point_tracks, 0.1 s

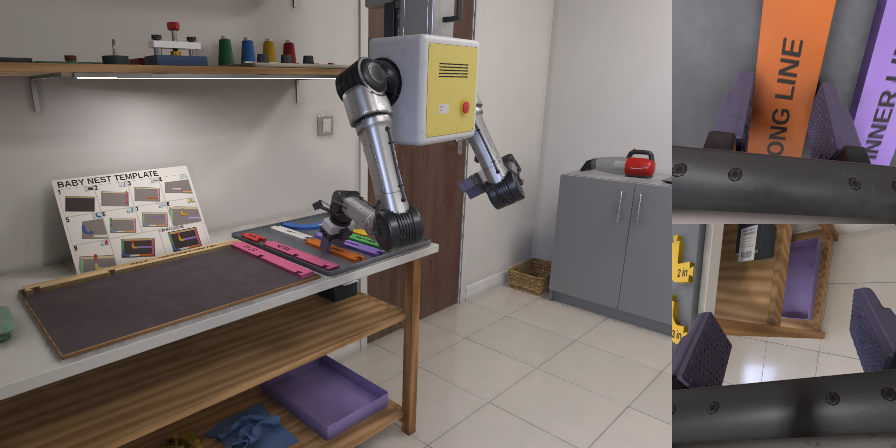R 505 -129 1941, -80 49 35, 50 20 84, 94. L -15 68 1631, -26 78 57, 78 -17 60, 43. Base. Camera 513, -1 -97 -26
0: (494.3, 173.2, 1.898)
1: (461.8, 185.6, 1.893)
2: (470.1, 193.2, 1.989)
10: (340.5, 214.9, 1.563)
11: (338.1, 242.2, 1.650)
12: (322.7, 246.0, 1.612)
base: (0.000, 0.000, 0.000)

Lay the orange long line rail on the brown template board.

0: (494.3, 173.2, 1.898)
1: (461.8, 185.7, 1.893)
2: (470.0, 193.3, 1.989)
10: (338.8, 208.5, 1.557)
11: (335.5, 236.5, 1.642)
12: (322.3, 239.6, 1.610)
